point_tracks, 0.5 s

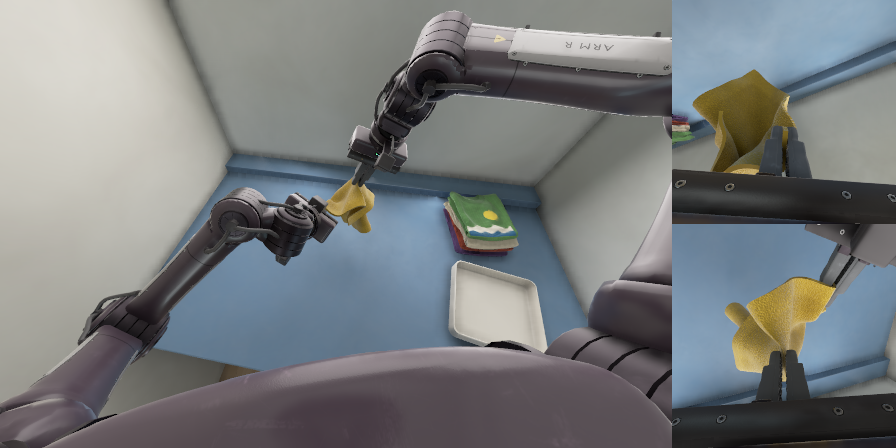R 54 -105 535, -31 46 83, -94 -27 -20, 4. L -37 -37 563, 20 -24 95, -81 -59 2, 3. Base. Camera 689, 0 -59 -81
0: (382.0, 140.6, 0.435)
1: (362.2, 180.6, 0.537)
2: (352.8, 177.4, 0.532)
10: (304.7, 218.7, 0.449)
11: (316.6, 205.5, 0.564)
12: (324.1, 211.0, 0.563)
base: (0.000, 0.000, 0.000)

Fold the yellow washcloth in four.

0: (384.2, 140.8, 0.433)
1: (362.5, 180.7, 0.534)
2: (353.1, 177.1, 0.529)
10: (301.3, 209.0, 0.433)
11: (314.0, 200.3, 0.550)
12: (321.2, 206.9, 0.549)
